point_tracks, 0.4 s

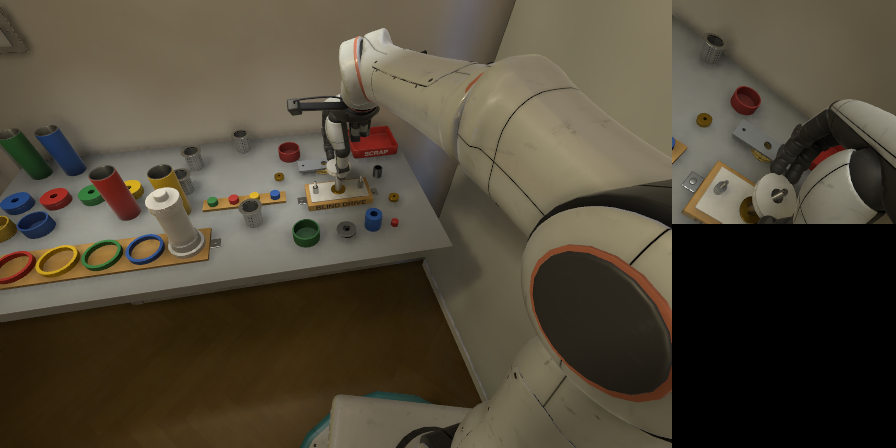R 5 -143 730, 0 67 75, -18 -73 66, 48, tips 21 28 176, 34 97 178, 9 98 178, -14 61 80, -31 59 72. Base. Camera 556, 0 -67 -74
0: (337.3, 111.4, 0.640)
1: (339.9, 169.5, 0.707)
2: (334.5, 151.4, 0.752)
3: (0.021, 0.028, 0.176)
4: (0.034, 0.097, 0.178)
5: (0.009, 0.098, 0.178)
6: (-0.014, 0.061, 0.080)
7: (-0.031, 0.059, 0.072)
base: (0.000, 0.000, 0.000)

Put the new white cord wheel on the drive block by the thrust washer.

0: (337.3, 131.1, 0.674)
1: (339.3, 182.6, 0.746)
2: (335.2, 168.4, 0.781)
3: (0.022, 0.040, 0.175)
4: (0.033, 0.091, 0.177)
5: (0.009, 0.094, 0.176)
6: (-0.014, 0.061, 0.079)
